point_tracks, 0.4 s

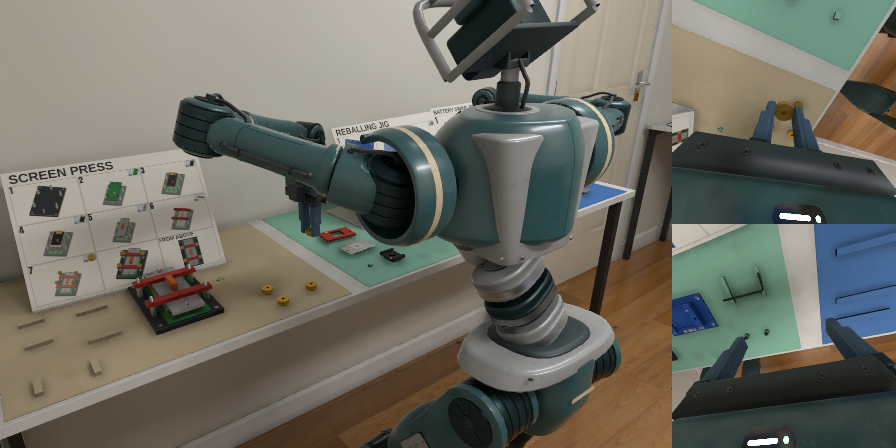R 406 -141 1465, 2 93 36, 82 -22 53, 110. L -57 11 1160, 2 93 37, 68 26 -69, 24. Base. Camera 564, -2 -93 -37
0: (482.1, 131.2, 1.422)
1: (462.6, 177.3, 1.431)
2: (493.6, 169.5, 1.500)
10: (307.4, 176.5, 1.115)
11: (315.8, 230.6, 1.145)
12: (303.1, 225.4, 1.175)
base: (0.000, 0.000, 0.000)

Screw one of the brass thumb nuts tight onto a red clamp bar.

0: (482.1, 131.2, 1.422)
1: (462.6, 177.3, 1.431)
2: (493.6, 169.5, 1.499)
10: (261.6, 180.9, 1.073)
11: (269.2, 235.1, 1.112)
12: (261.9, 233.5, 1.121)
